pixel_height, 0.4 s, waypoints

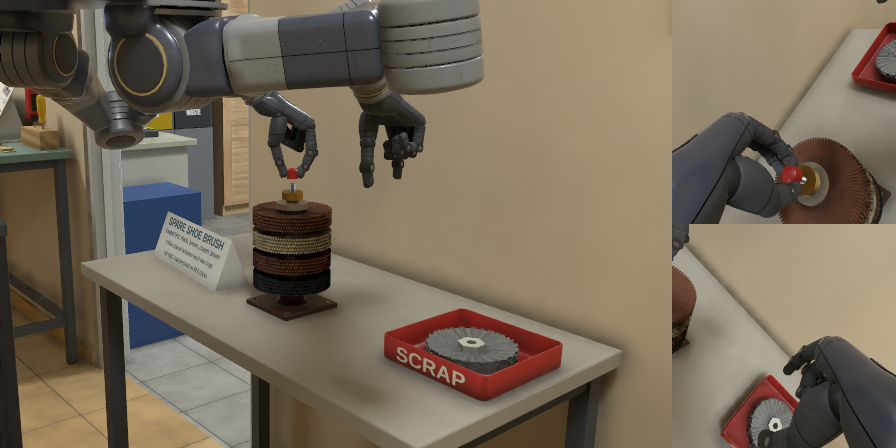R 74 191 1112, 1 100 0, 57 -1 82, 45, tips 15 6 124, 15 88 126, 6 43 74, -10 40 66, -22 39 60. L -71 221 1316, 0 100 0, -96 0 -29, 12, tips 15 -31 125, 24 -58 126, 6 -57 126, -10 -43 56, -22 -42 51. Base. Camera 473, 0 23 97, 100 -2 0

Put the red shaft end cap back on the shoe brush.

R383173282500500500501t500499500m500500500r500500500l500500500 L292176238500500500488t503485496i497511496m500503499r500500500l501501501 B500500500
